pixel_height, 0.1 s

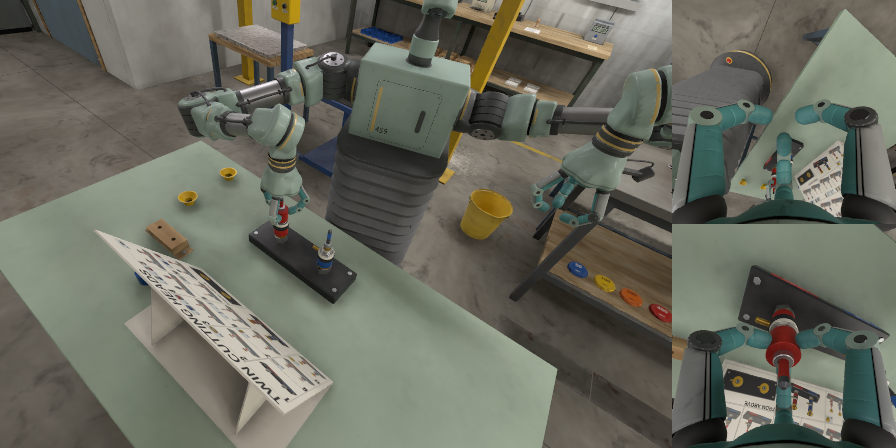R -64 562 572, 0 100 0, 74 0 -67, 30, tips 0 -23 131, 20 11 132, -20 11 132. L 489 370 457, -1 100 0, 40 1 -92, 29, tips 0 22 133, 19 -11 132, -20 -11 132. Base. Camera 685, 10 71 70, 99 -13 0

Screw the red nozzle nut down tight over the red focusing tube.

R280214120500498500485t500501500i499500500m501500500 L552211315500500500499t500500500i500500500m500500500 B500500500
